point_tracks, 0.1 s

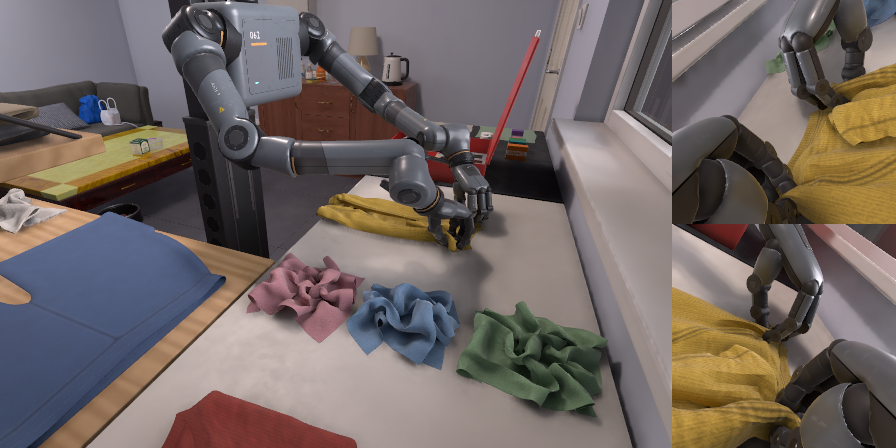R 252 39 831, 16 84 52, 88 -36 31, 1, tips 17 43 120, 25 60 123, 6 61 123, -14 60 121. L 332 -14 931, 4 95 30, -29 -28 92, 0, tips 18 -46 119, 25 -60 123, 6 -61 122, -14 -61 121. Base. Camera 1199, 0 -88 -47
0: (445.6, 193.6, 0.769)
1: (442.0, 241.6, 0.828)
2: (449.1, 238.2, 0.835)
3: (0.017, 0.043, 0.120)
4: (0.025, 0.060, 0.123)
5: (0.006, 0.061, 0.123)
6: (-0.014, 0.060, 0.121)
10: (468.6, 170.5, 0.895)
11: (462.9, 216.4, 0.940)
12: (467.7, 218.4, 0.922)
13: (0.018, -0.046, 0.119)
14: (0.025, -0.060, 0.123)
15: (0.006, -0.061, 0.122)
16: (-0.014, -0.061, 0.121)
base: (0.000, 0.000, 0.000)

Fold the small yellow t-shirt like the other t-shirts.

0: (446.2, 195.4, 0.771)
1: (442.4, 243.2, 0.830)
2: (449.3, 239.9, 0.837)
3: (0.021, 0.067, 0.108)
4: (0.024, 0.044, 0.117)
5: (0.006, 0.053, 0.120)
6: (-0.014, 0.058, 0.121)
10: (469.2, 172.3, 0.895)
11: (463.3, 218.0, 0.941)
12: (468.1, 220.1, 0.923)
13: (0.021, -0.066, 0.108)
14: (0.024, -0.045, 0.117)
15: (0.006, -0.054, 0.120)
16: (-0.014, -0.059, 0.121)
